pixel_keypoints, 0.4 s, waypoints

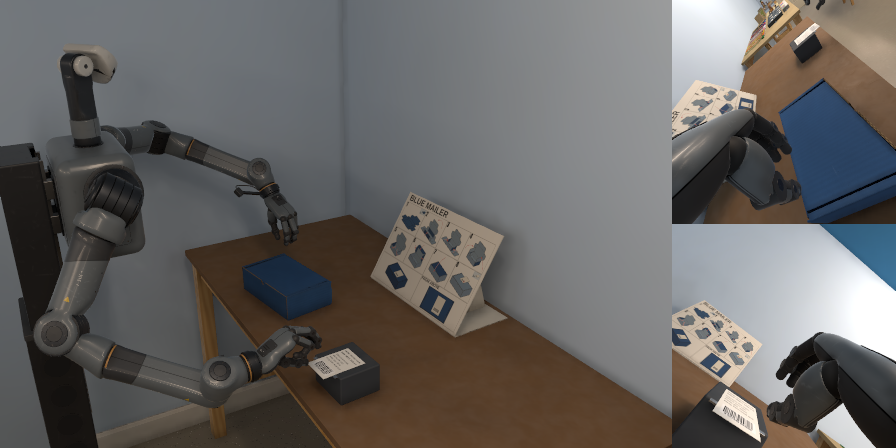R -62 285 1458, 71 35 61, 46 -89 -3, 31, tips 17 23 124, 26 70 124, 6 70 124, -13 40 67. L -165 43 2029, 7 91 41, -69 -25 68, 35, tips 16 -21 124, 26 -73 125, 6 -72 125, -13 -40 67. Base. Camera 1759, -2 -93 -38

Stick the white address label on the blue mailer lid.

R432692526467727524478694524t500500500i500499500m500500500r500500500 L442466500440515502453524498t500500500i500500500m500501500r500500500 B500500500
